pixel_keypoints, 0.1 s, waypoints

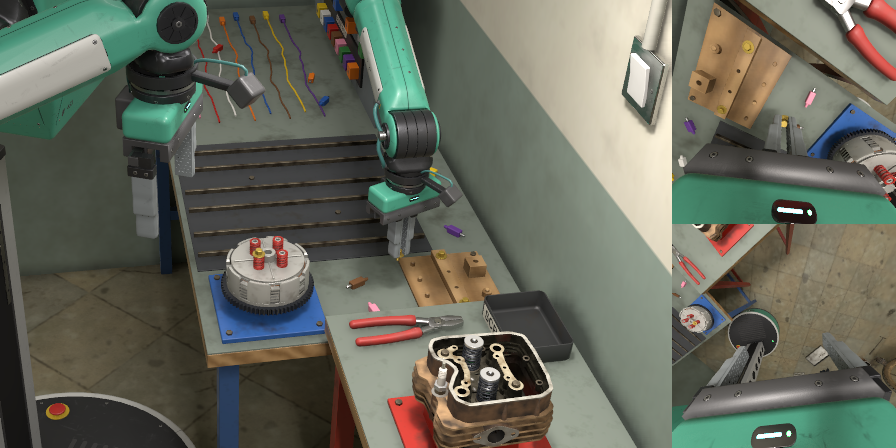R -176 -31 1162, -6 82 56, -20 54 -82, 110. L 102 38 1803, -5 83 55, -83 27 -49, 9. Base. Camera 1138, 5 -83 -56

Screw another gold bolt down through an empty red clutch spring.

R328301500350408500310506500 L557433496547531496555525495 B500499500
